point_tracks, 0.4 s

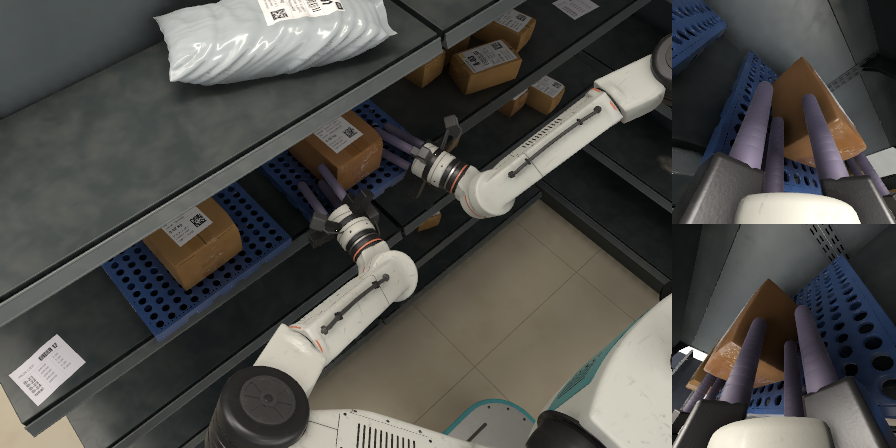R 91 -179 1144, -80 -51 31, 59 -68 44, 41. L -38 -84 1082, -52 -72 45, 43 -68 -59, 42. Camera 2015, 1 -54 -84
0: (430.5, 162.9, 1.106)
1: (371.4, 144.3, 1.130)
2: (388.2, 126.0, 1.157)
10: (348.7, 224.5, 1.028)
11: (322.1, 167.5, 1.064)
12: (308.9, 190.9, 1.100)

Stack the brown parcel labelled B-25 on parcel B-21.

0: (429.3, 156.2, 1.082)
1: (368.3, 138.7, 1.105)
2: (385.0, 119.6, 1.132)
10: (352.2, 214.7, 1.009)
11: (326.6, 156.4, 1.046)
12: (312.7, 180.4, 1.082)
